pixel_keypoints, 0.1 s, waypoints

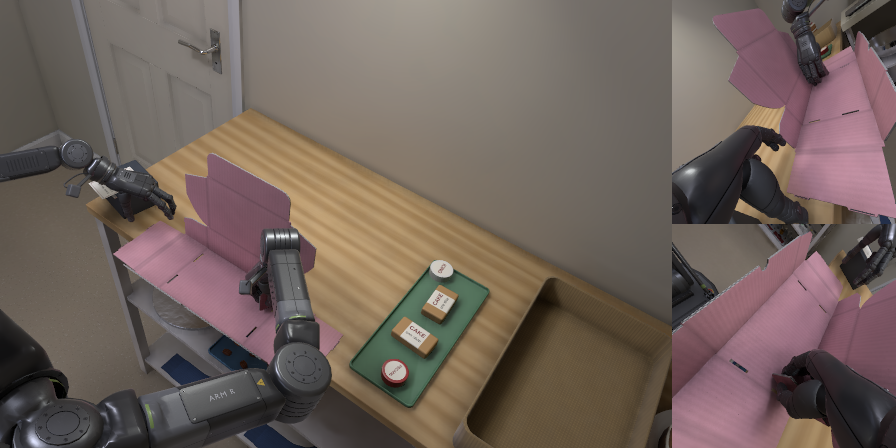R -143 179 1229, 29 75 59, -78 -18 60, 14, tips 21 56 117, 22 72 124, 5 98 123, -13 107 122, -27 102 103. L -464 -22 1350, 16 71 69, -99 11 11, 89, tips 15 5 125, 24 -99 125, 6 -99 125, -10 -40 66, -21 -39 60. Base. Camera 1893, 9 -71 -70

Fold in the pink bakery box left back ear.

R418569512441627510435624503t499513492i500491498m497506501r500499500l499502499 L296432516295489516339481515t500500499m500500500r500500500l500501500 B500501500
